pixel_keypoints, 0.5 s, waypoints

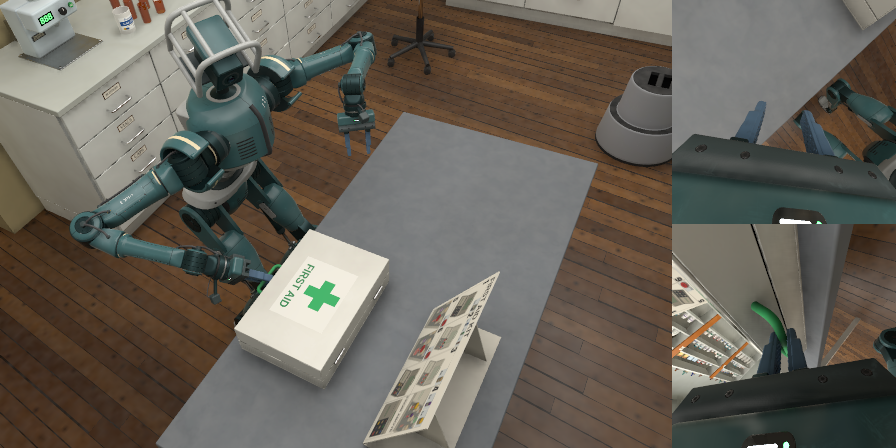R -195 155 1595, 86 26 44, -50 30 81, 10. L 71 -230 1766, 10 86 49, -99 11 0, 49. Base. Camera 1343, -8 -67 -74

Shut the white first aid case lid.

R389566499433577497427582501 L518334500 B500500500
